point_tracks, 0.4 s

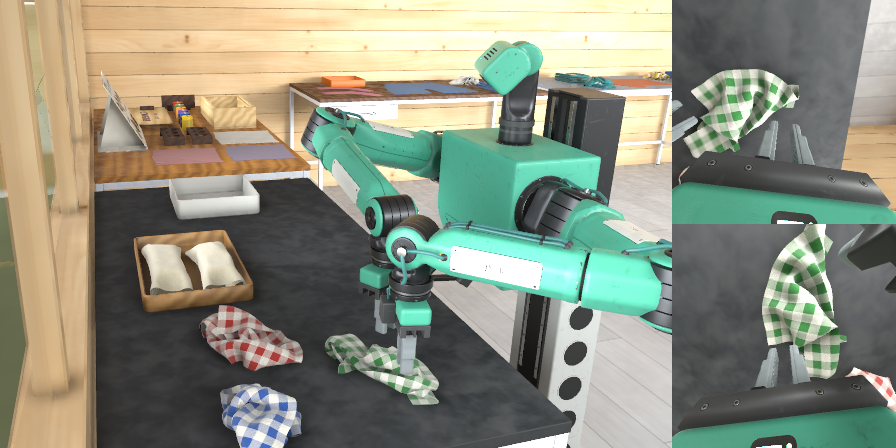R 92 182 1250, -2 94 33, -67 23 -70, 18. L 112 224 1111, -3 94 33, 9 33 -94, 19. Base. Camera 649, 2 -94 -33
0: (388.3, 262.0, 1.211)
1: (391.7, 319.1, 1.264)
2: (378.8, 326.0, 1.237)
10: (408.9, 293.5, 1.071)
11: (406.4, 366.9, 1.092)
12: (401.9, 354.3, 1.129)
base: (0.000, 0.000, 0.000)

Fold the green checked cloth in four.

0: (375.4, 260.8, 1.196)
1: (377.9, 316.7, 1.256)
2: (367.8, 327.5, 1.216)
10: (430.8, 287.5, 1.043)
11: (431.5, 363.7, 1.063)
12: (418.3, 349.1, 1.104)
